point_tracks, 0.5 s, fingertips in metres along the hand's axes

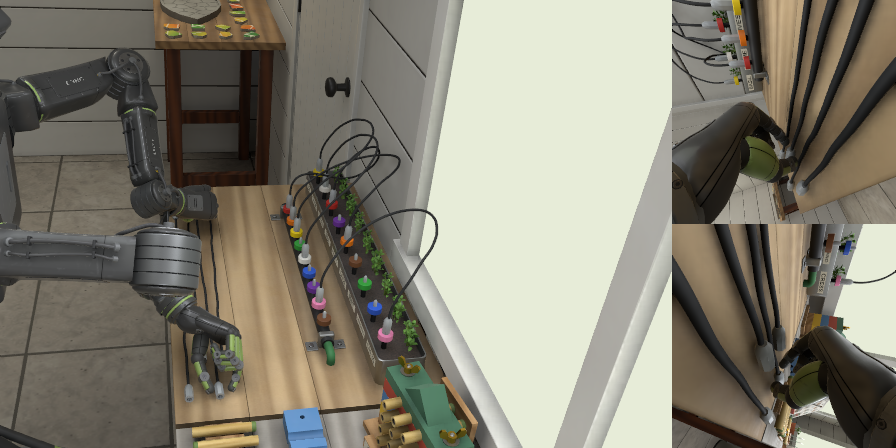R -196 273 1284, 13 94 -33, 97 -5 23, 11, tips 14 29 124, 15 65 125, 6 44 74, -10 40 66, -22 39 60. L -316 -21 1729, -24 10 96, -97 5 -25, 8, tips 16 -30 125, 15 -63 125, 6 -44 74, -10 -40 66, -21 -39 59. Base. Camera 936, 9 -85 -53
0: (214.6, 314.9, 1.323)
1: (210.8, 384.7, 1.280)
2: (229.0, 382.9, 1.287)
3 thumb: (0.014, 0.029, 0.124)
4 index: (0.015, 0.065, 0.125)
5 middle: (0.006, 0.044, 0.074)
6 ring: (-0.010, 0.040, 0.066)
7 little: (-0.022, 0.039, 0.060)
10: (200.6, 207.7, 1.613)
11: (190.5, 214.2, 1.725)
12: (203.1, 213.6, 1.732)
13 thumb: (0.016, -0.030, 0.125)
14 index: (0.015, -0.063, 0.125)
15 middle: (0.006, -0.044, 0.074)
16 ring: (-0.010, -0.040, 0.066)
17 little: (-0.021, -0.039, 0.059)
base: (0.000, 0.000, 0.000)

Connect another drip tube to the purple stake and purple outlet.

0: (214.7, 315.2, 1.323)
1: (210.8, 385.0, 1.281)
2: (229.1, 383.1, 1.288)
3 thumb: (0.017, 0.029, 0.124)
4 index: (0.014, 0.066, 0.125)
5 middle: (0.006, 0.044, 0.075)
7 little: (-0.021, 0.039, 0.060)
10: (200.8, 208.6, 1.612)
11: (192.9, 215.2, 1.725)
12: (201.7, 214.8, 1.730)
13 thumb: (0.025, -0.039, 0.122)
15 middle: (0.006, -0.043, 0.074)
